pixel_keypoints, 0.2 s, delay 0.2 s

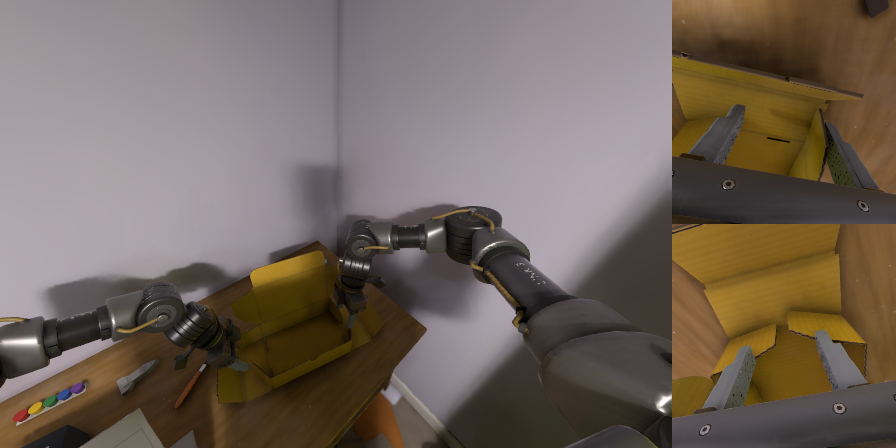R 28 281 698, -13 84 52, 41 52 -75, 61. L -268 367 642, 30 69 66, -42 -53 74, 75. Base. Camera 1549, 0 -82 -57

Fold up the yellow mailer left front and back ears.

R514597508501620511515655501 L389681465412684461415726475 B500500500
